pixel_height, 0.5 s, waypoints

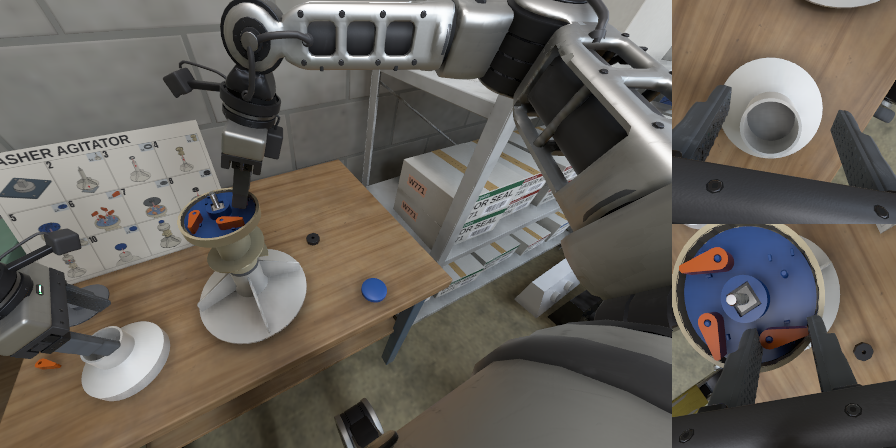R -150 241 314, -33 94 -5, -14 0 99, 36. L -364 385 161, 20 97 17, 65 0 -76, 78. Base. Camera 517, 0 71 71, 100 0 0

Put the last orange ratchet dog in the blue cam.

R240189277500500500512 L100323132500500500475 B500500500
